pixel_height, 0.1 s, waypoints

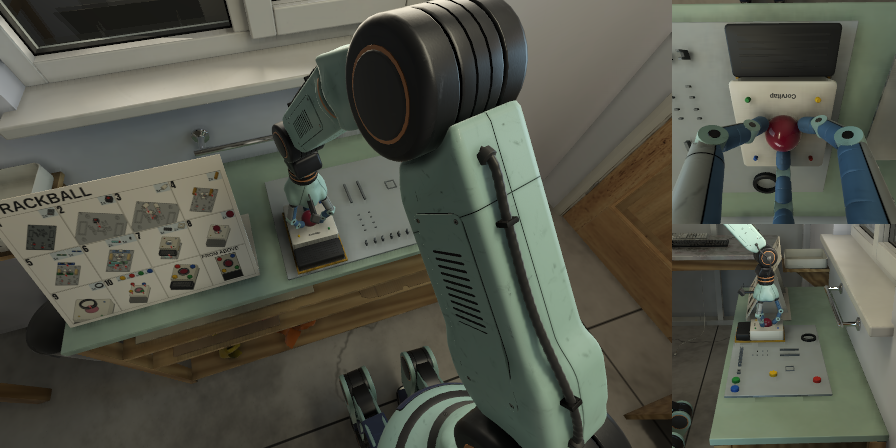R -67 631 429, 0 100 -1, -97 0 23, 39, tips 0 -28 146, 23 13 147, -24 13 146. Base. Head -17 57. Camera 698, 0 84 54, 100 0 0

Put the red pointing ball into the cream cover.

R308215068500500500509t500495500i505503500m496502500 B500500500 E500498
